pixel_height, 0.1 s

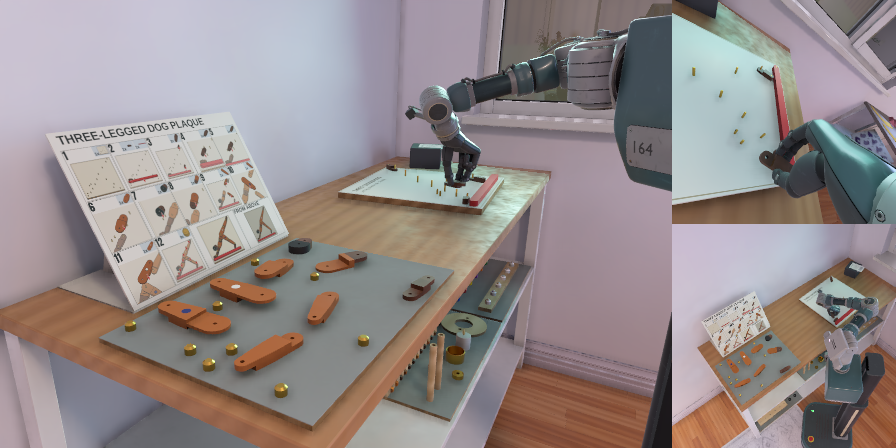R 310 289 1272, -1 100 -1, 83 1 56, 15, tips 15 32 124, 23 62 125, 6 61 125, -10 42 56, -22 42 51. Base. Camera 368, 0 31 95, 100 0 0

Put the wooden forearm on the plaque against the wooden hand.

R461179073501521500485t502520492i498490496m499490495r500500500l501500500 B500500500
